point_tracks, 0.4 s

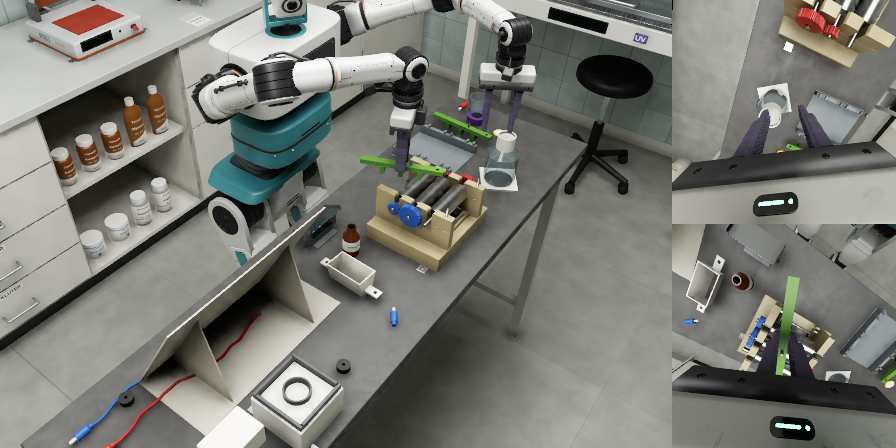R 156 -144 1551, 0 75 67, 27 -64 72, 17. L 416 -252 1688, 0 74 67, -99 -8 9, 53. Base. Camera 1122, 0 -75 -66
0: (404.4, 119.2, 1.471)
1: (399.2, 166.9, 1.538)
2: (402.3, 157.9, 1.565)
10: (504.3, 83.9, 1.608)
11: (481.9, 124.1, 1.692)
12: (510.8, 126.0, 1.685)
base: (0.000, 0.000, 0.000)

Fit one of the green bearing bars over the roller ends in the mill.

0: (419.2, 134.4, 1.427)
1: (412.5, 180.4, 1.500)
2: (417.0, 176.1, 1.512)
10: (504.3, 83.9, 1.608)
11: (481.9, 124.2, 1.692)
12: (510.7, 126.1, 1.685)
